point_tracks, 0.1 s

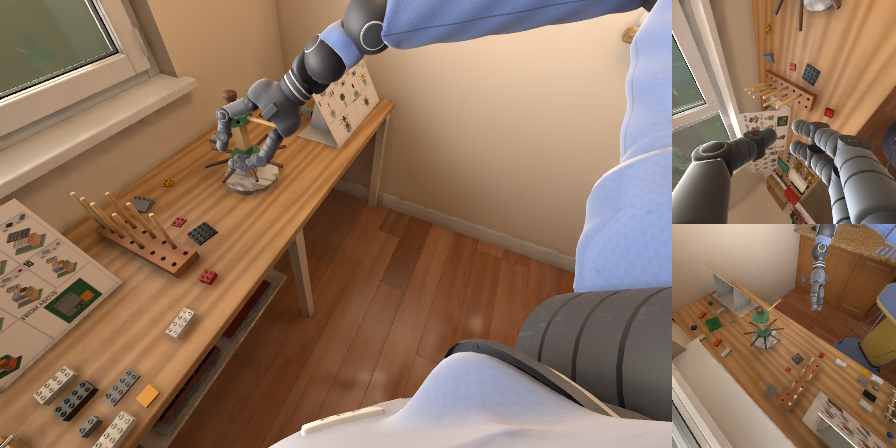R -218 -153 619, -76 52 39, 64 69 34, 18, tips 0 -21 176, 15 20 178, -15 19 178. Base. Camera 688, 0 -65 -76
0: (269.8, 112.6, 0.573)
1: (224.3, 143.4, 0.613)
2: (237.9, 157.4, 0.626)
3: (0.000, -0.021, 0.176)
4: (0.015, 0.020, 0.178)
5: (-0.015, 0.019, 0.178)
base: (0.000, 0.000, 0.000)

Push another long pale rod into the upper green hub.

0: (240.8, 113.4, 0.576)
1: (201.6, 148.9, 0.621)
2: (214.8, 162.2, 0.626)
base: (0.000, 0.000, 0.001)
